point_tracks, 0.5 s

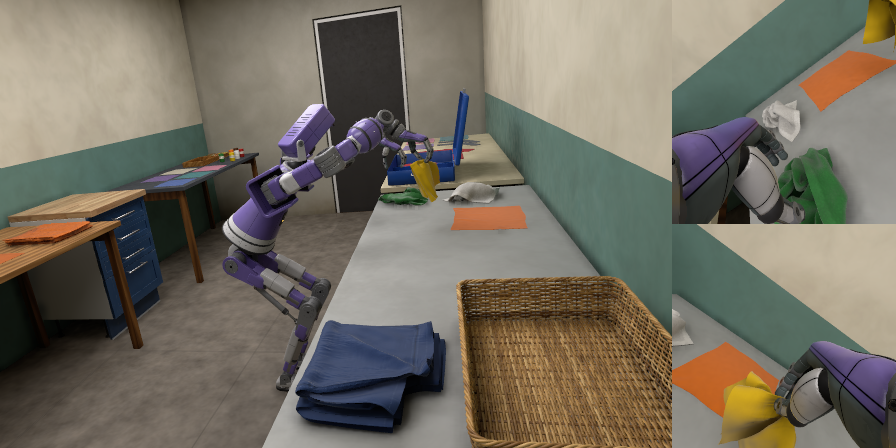R 347 -254 1888, 33 92 23, 92 -26 -29, 0, tips 17 44 122, 21 58 125, 4 58 124, -13 55 121. L 281 -283 2310, 12 95 28, -97 6 23, 59, tips 15 -10 125, 21 -84 125, 4 -84 125, -13 -85 122. Base. Camera 608, -12 -95 -28
0: (413.9, 129.8, 1.861)
1: (420.3, 159.7, 1.891)
2: (425.2, 158.2, 1.885)
3: (0.017, 0.044, 0.122)
4: (0.021, 0.058, 0.125)
5: (0.004, 0.058, 0.124)
6: (-0.013, 0.055, 0.121)
10: (390.9, 139.7, 2.276)
11: (385.0, 165.2, 2.319)
12: (401.3, 163.8, 2.301)
13: (0.015, -0.010, 0.125)
14: (0.021, -0.084, 0.125)
15: (0.004, -0.084, 0.125)
16: (-0.013, -0.085, 0.122)
base: (0.000, 0.000, 0.000)

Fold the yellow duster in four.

0: (415.9, 131.2, 1.913)
1: (421.7, 160.3, 1.944)
2: (426.5, 158.9, 1.938)
3: (0.017, 0.054, 0.118)
4: (0.021, 0.051, 0.123)
5: (0.005, 0.056, 0.123)
13: (0.015, -0.009, 0.125)
15: (0.004, -0.083, 0.125)
